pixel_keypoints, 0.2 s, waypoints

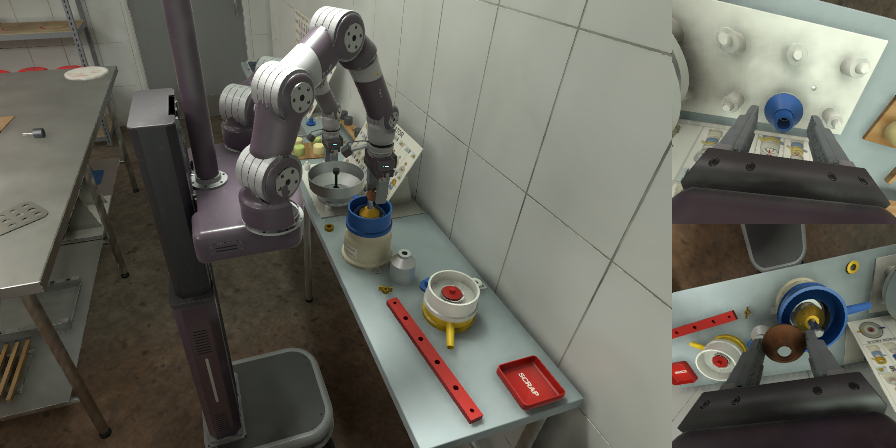R 112 -86 1194, -2 81 59, -30 -56 77, 58. L -21 -244 1752, -1 81 58, -29 -56 77, 69. Base. Camera 1688, 1 -81 -58

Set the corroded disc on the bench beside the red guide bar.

R546416472548485476539465471 L494368500 B500500500
